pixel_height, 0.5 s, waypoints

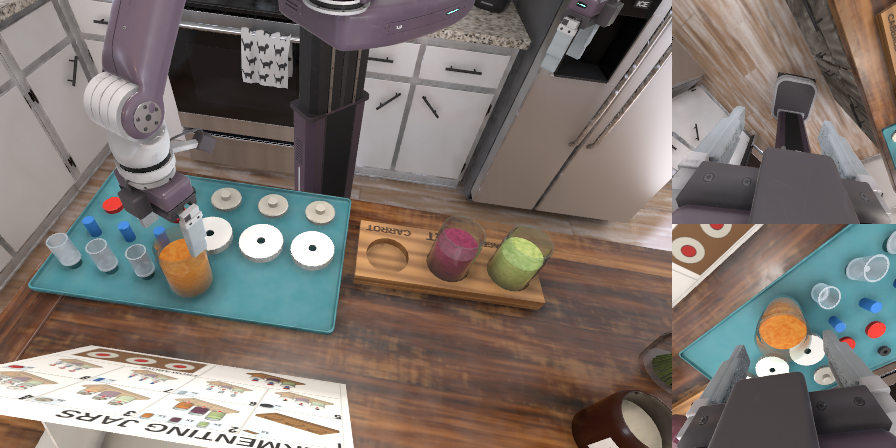R -222 488 381, -1 100 -1, -86 0 51, 94. L 493 341 765, 0 100 0, -77 0 -63, 94. Base. Camera 641, 6 76 64, 100 -8 0

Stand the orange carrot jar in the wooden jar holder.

R181254091 L562056300500500500500 B500500500
